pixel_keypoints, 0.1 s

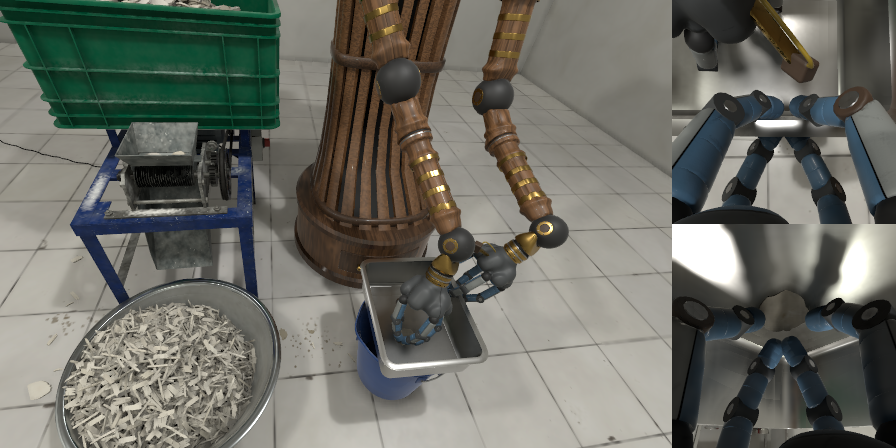R 178 293 876, -36 87 34, 22 43 -88, 24, tips 0 -38 178, 39 2 178, 3 6 178, -10 -3 179. L 326 186 942, -67 59 45, -61 -78 12, 16, tips 0 21 178, 16 2 178, -2 -15 178, -15 -3 178. Camera 1088, 10 -73 -68

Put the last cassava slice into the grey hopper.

R587612500565660492569672507t500502499i495498499m497496498r504503497 L652563500612593499617602501t500498499i495498498m502503499r503502499
